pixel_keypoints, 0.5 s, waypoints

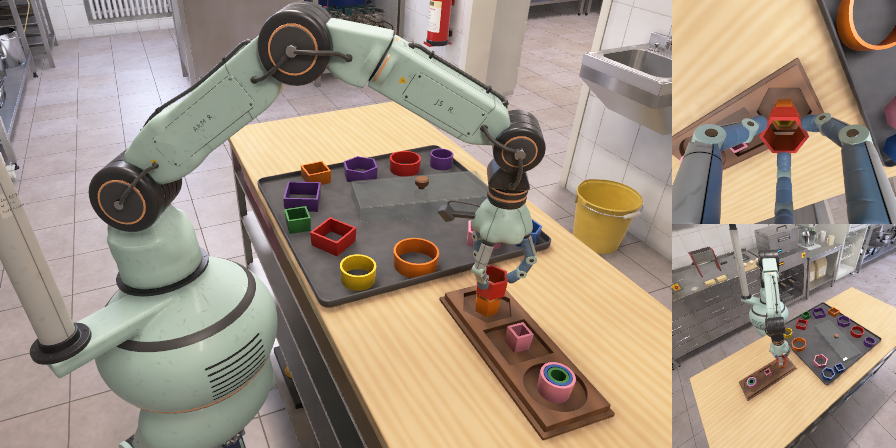R 271 86 955, 1 83 56, 66 -43 62, 45, tips 0 -30 146, 26 15 146, -27 15 146. Base. Camera 705, -1 -83 -56

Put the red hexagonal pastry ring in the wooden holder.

R663497510646592514660571504t500512496i484491494m515491494 B500500500
